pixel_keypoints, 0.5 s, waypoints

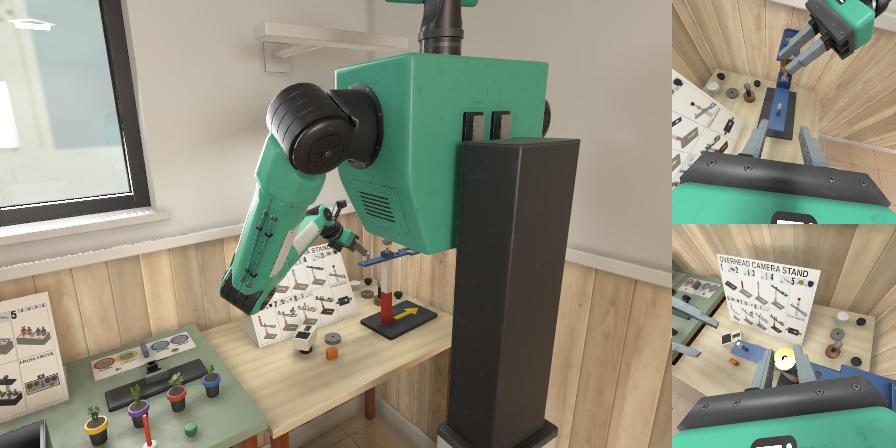R 181 54 1404, -65 59 48, 42 -25 87, 29. L 72 85 1311, 61 48 63, 63 19 -75, 45. Base. Camera 766, -3 -96 -26

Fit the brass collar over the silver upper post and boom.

R575495503548527507552524500 L499512500 B500500500
